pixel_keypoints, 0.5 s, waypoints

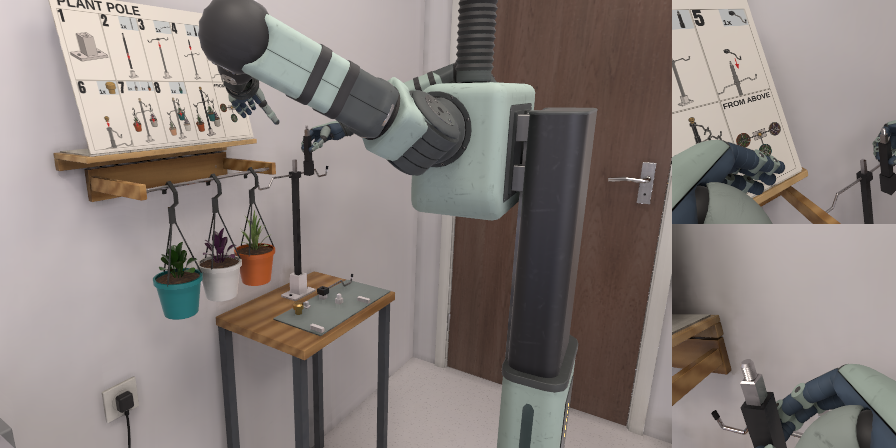R -76 -211 1367, -49 73 -48, -79 -14 59, 11, tips 12 27 105, 19 50 106, 6 51 105, -8 36 47. L -160 -241 1072, 40 54 74, 64 42 -65, 81, tips 13 10 103, 18 -89 104, 3 -89 105, -11 -90 102. Base. Camera 1333, -1 -97 -26

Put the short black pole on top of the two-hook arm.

R482317523464354527459355522t503519493i499489496m499493497r500500500 L396272499 B500500500
